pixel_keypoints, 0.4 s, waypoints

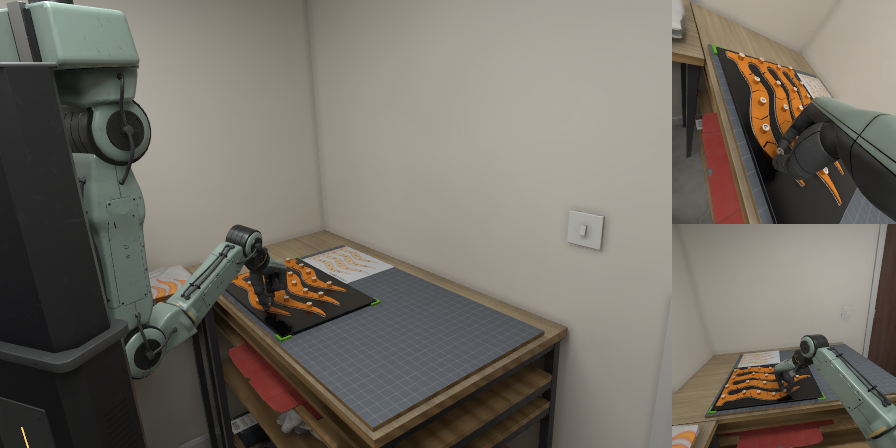R -188 218 1318, 8 94 32, 27 -33 91, 2, tips 20 41 148, 22 71 150, 8 53 81, -13 50 72. Base. Camera 628, -7 -95 -29

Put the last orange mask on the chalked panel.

R427558501432618504434615498t502504499i500497499m500500500r500499501 B500500500
